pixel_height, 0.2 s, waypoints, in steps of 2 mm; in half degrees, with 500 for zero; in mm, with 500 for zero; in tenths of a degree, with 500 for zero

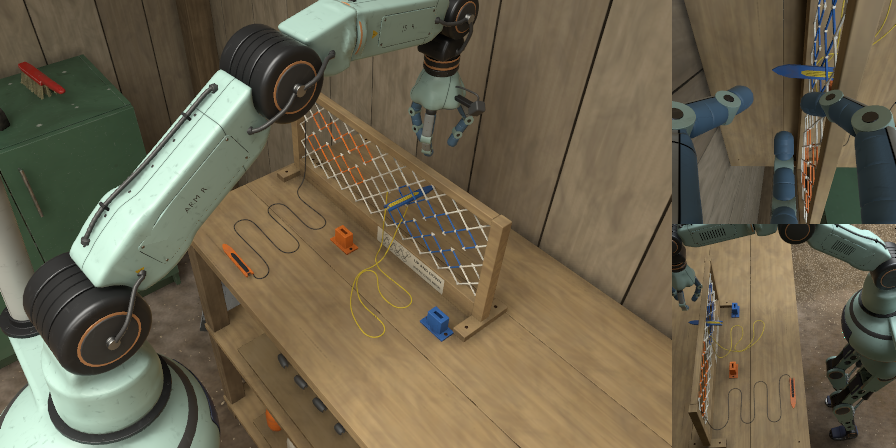R 170 648 929, 1 100 1, -99 1 -13, 41, tips 0 -36 147, 21 12 147, -21 12 146. Base. Camera 1742, -1 68 74, 100 1 0

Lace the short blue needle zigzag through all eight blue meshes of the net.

R423136556500551501501t500500500i501499500m500500500 B500500500
